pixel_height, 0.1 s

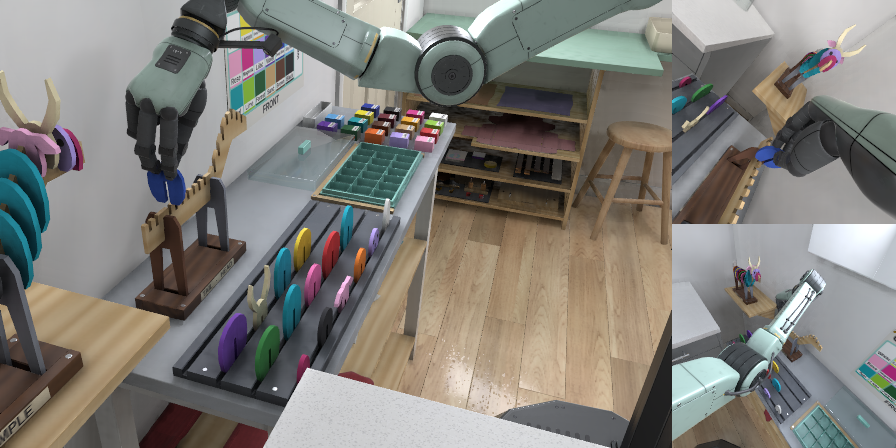R -224 366 796, -21 98 2, -31 -5 -95, 2, tips 20 44 148, 31 64 150, 8 65 150, -13 52 67. Base. Camera 580, 2 50 87, 100 -3 0

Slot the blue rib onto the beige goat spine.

R166163213498501501498t501509497i499496499m500495498r500500500 B500500500
